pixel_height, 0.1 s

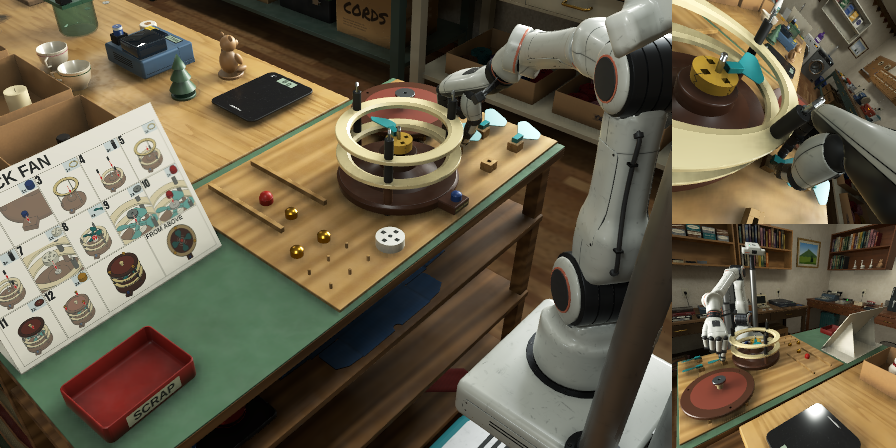R 247 828 1350, 4 99 12, -65 -6 76, 0, tips 18 52 177, 23 83 177, 9 64 90, -15 60 81, -31 59 73. Base. Camera 883, -2 62 78, 100 3 0

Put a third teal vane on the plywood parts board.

R457136051500500500500t502506498i501494498m500500500r500500500l501500500 B500500500
